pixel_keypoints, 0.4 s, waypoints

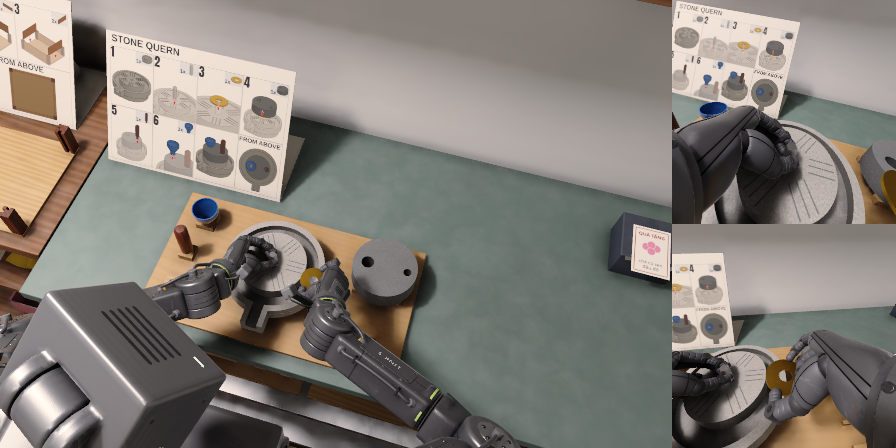R -47 103 1205, -51 1 86, 66 -64 40, 28, tips 14 12 91, 14 66 92, 5 38 53, -9 36 47, -18 35 42. L -128 64 1266, 72 18 67, 26 83 -49, 10, tips 13 -25 105, 20 -48 105, 5 -47 105, -8 -36 47, -18 -35 43. Base. Camera 1219, 2 -52 -85

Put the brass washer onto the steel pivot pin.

R507586499469589502481572497t500509498i501489497m500500500r501499500l501499501 L382533498435559497431535499t500501500i500499500m500498500r500500500l501501501 B500500500
